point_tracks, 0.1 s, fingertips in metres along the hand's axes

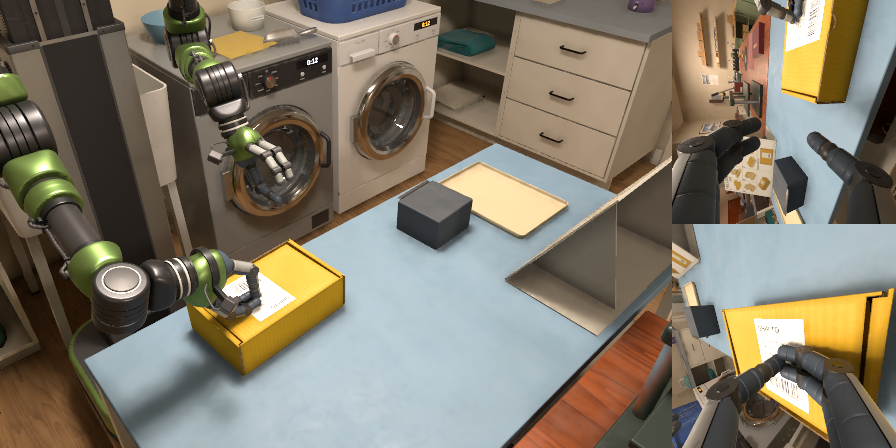R -141 122 932, 50 36 79, -54 84 -5, 0, tips 0 -7 144, 12 2 144, -12 2 144. L -109 -70 1076, 62 73 -29, -28 54 79, 50, tips 0 34 145, 12 -33 146, -12 -33 146. Base. Camera 737, -1 -80 -59
0: (201.2, 275.3, 0.838)
1: (253.7, 291.1, 0.933)
2: (247.2, 301.3, 0.932)
3 thumb: (0.000, -0.007, 0.144)
4 index: (0.012, 0.002, 0.144)
5 middle: (-0.012, 0.002, 0.144)
10: (242.7, 143.6, 1.110)
11: (274.9, 197.1, 1.103)
12: (281.9, 175.5, 1.048)
13 thumb: (0.000, 0.034, 0.145)
14 index: (0.012, -0.033, 0.146)
15 middle: (-0.012, -0.033, 0.146)
base: (0.000, 0.000, 0.000)

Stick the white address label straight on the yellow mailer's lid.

0: (207.8, 278.9, 0.819)
1: (260.7, 294.6, 0.914)
2: (254.1, 305.0, 0.913)
3 thumb: (0.000, -0.008, 0.144)
4 index: (0.012, 0.007, 0.146)
5 middle: (-0.012, 0.008, 0.146)
10: (243.1, 144.0, 1.110)
11: (275.2, 197.6, 1.103)
12: (282.3, 176.0, 1.048)
